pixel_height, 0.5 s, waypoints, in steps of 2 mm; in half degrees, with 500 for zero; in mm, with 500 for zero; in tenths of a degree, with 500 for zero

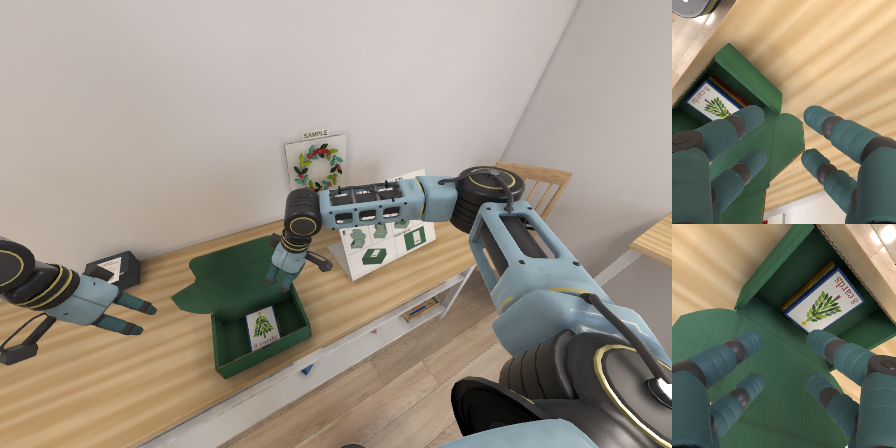R -124 452 341, -30 95 9, -34 -2 -94, 30, tips 18 -22 131, 19 24 131, -19 23 131, -19 -23 131. L -387 413 216, 11 97 21, -96 5 28, 27, tips 19 21 131, 19 -22 131, -19 -21 131, -19 22 131. Base. Camera 1460, 0 64 77, 100 0 0

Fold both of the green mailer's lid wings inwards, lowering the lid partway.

R302249516501435502496t500501500i500497500m500498500r500502500 L158294516510565497500t500500500i500500500m500500500r500500500 B500500500
